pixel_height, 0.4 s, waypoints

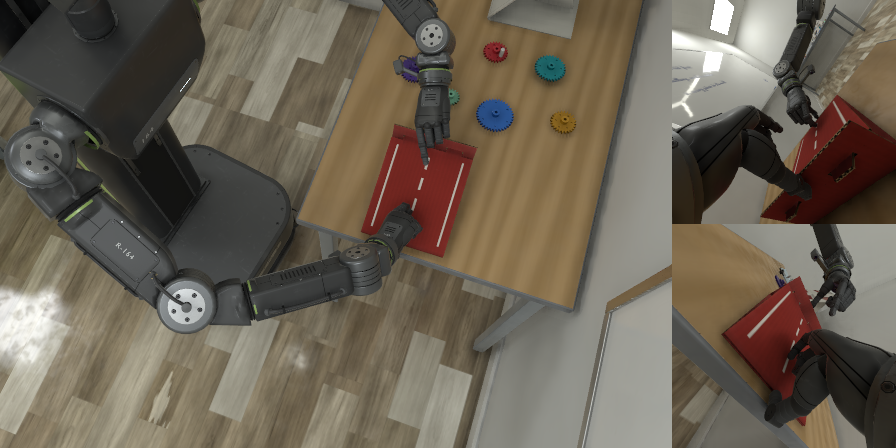R 114 1150 409, 41 91 13, 31 -27 91, 32, tips 13 9 91, 13 70 92, 5 37 62, -9 33 56, -18 33 50. L 161 1068 557, 18 83 -52, 29 46 84, 54, tips 12 7 104, 12 -83 106, 5 -37 62, -8 -34 55, -18 -33 50. Base. Camera 1160, -2 94 35, 100 2 0

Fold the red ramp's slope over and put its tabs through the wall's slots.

R404232009506501498502t500500500i500504502m500500501r500500501l500500500 L424162079510500496496t501496501i500498500m500500500r500500501l500500500 B500500500
